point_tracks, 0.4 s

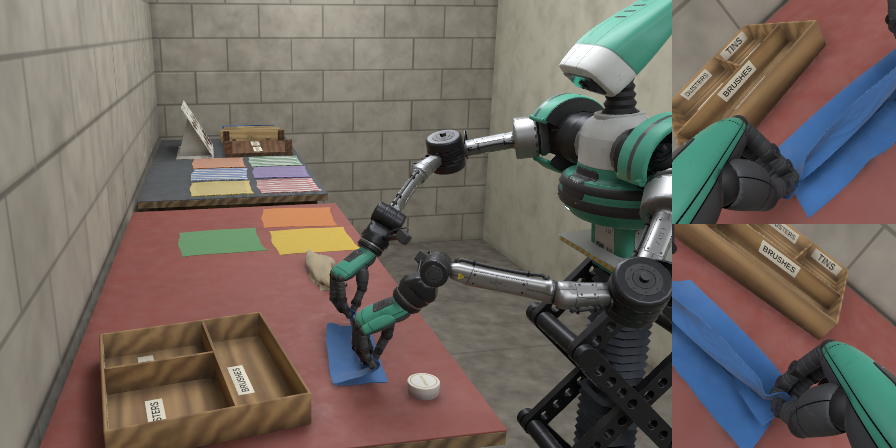R 34 190 1464, 3 99 16, -91 9 -40, 0, tips 17 46 123, 23 57 126, 4 53 125, -12 49 121, -28 51 109. L 70 249 1261, -2 93 36, 100 5 -8, 0, tips 12 -44 124, 21 -48 125, 3 -50 126, -13 -47 122, -27 -49 109. Base. Camera 641, 0 -96 -28
0: (348.8, 256.0, 1.445)
1: (354.4, 308.7, 1.468)
2: (346.1, 310.0, 1.460)
3: (0.017, 0.046, 0.123)
4: (0.023, 0.057, 0.126)
5: (0.004, 0.053, 0.125)
6: (-0.012, 0.049, 0.121)
7: (-0.028, 0.051, 0.109)
10: (374.6, 298.4, 1.217)
11: (377.3, 355.2, 1.260)
12: (366.8, 354.5, 1.261)
13: (0.012, -0.044, 0.124)
14: (0.021, -0.048, 0.125)
15: (0.003, -0.050, 0.126)
16: (-0.013, -0.047, 0.122)
17: (-0.027, -0.049, 0.109)
base: (0.000, 0.000, 0.000)

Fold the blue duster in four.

0: (346.4, 232.4, 1.433)
1: (350.5, 286.8, 1.451)
2: (342.1, 287.6, 1.443)
3: (0.018, 0.065, 0.113)
4: (0.020, 0.041, 0.120)
5: (0.004, 0.047, 0.122)
10: (371.9, 272.7, 1.198)
11: (372.2, 330.0, 1.245)
12: (361.5, 329.0, 1.246)
13: (0.018, -0.069, 0.112)
14: (0.019, -0.033, 0.117)
15: (0.005, -0.041, 0.121)
16: (-0.013, -0.048, 0.121)
